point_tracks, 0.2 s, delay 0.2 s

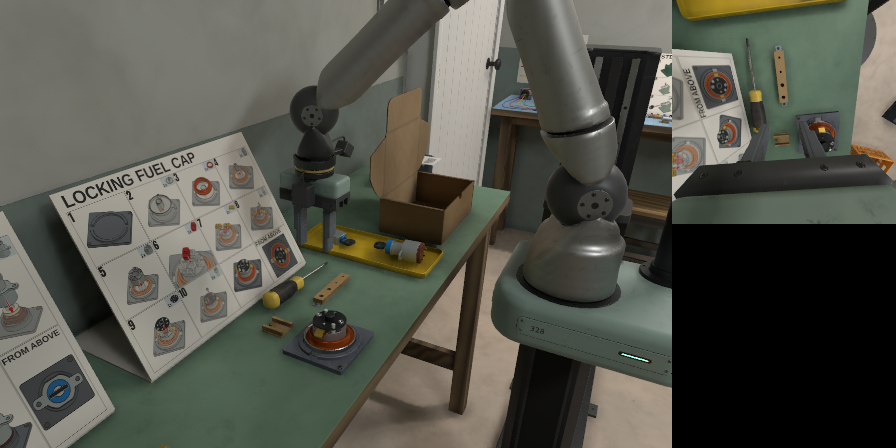R -37 28 911, -1 91 40, 86 21 -45, 42. Base. Camera 1327, 1 -91 -40
0: (313.5, 173.1, 0.863)
1: (298.7, 235.3, 0.925)
2: (329.1, 243.5, 0.897)
base: (0.000, 0.000, 0.000)

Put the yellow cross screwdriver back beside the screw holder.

0: (319.1, 167.7, 0.857)
1: (304.1, 230.6, 0.920)
2: (334.9, 238.6, 0.892)
